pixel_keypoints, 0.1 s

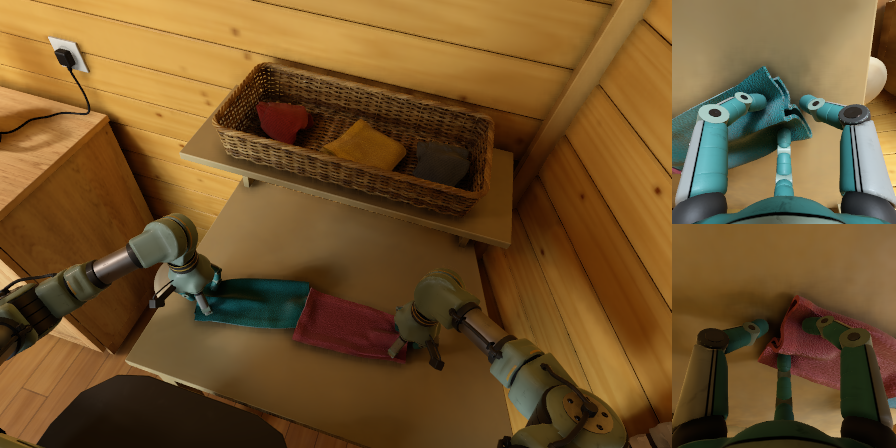R 155 264 895, -13 59 80, -96 -29 5, 46, tips 0 -29 147, 28 16 147, -28 16 147. L -310 170 925, 0 62 79, -100 -5 3, 45, tips 0 28 147, 27 -16 147, -28 -16 147. Base. Camera 874, 7 -61 -79

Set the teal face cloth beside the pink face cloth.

R582640502578677502554666501t500505499i494497498m506497498 L354568502356607502380608501t500495499i496502498m506503498 B500500500
